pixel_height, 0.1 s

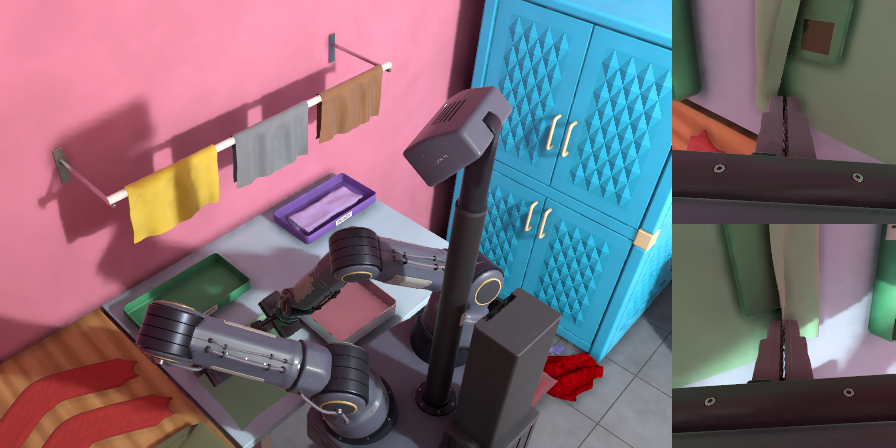R -153 1327 1157, -38 83 41, -58 -56 59, 2. L -303 1327 1017, -39 83 40, 59 56 -59, 2. Base. Camera 1351, 1 65 76, 100 -2 0

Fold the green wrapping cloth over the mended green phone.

R267324024501500501501 L201368023500500500502 B500500500
